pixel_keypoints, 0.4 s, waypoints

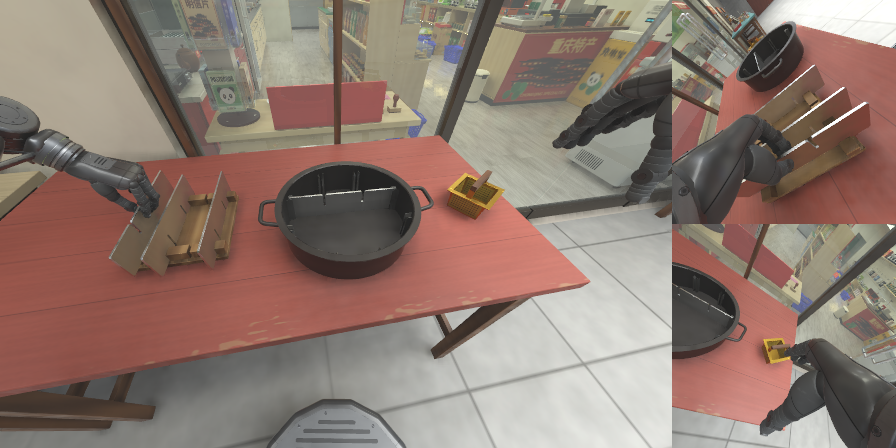R 331 -78 283, 0 68 73, 1 -73 68, 96, tips 15 -12 123, 21 106 124, 4 106 125, -13 107 122, -28 104 102. L -439 -31 511, 0 68 74, -99 13 -12, 0, tips 15 -38 124, 24 -53 126, 7 -53 125, -9 -40 60, -21 -40 55. Base. Camera 437, 0 -68 -74

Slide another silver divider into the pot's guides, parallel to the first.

R868226499800450500727374500 L237347352283437378294435380t502487496i498506498m499505497r500499497l500499498 B500500500
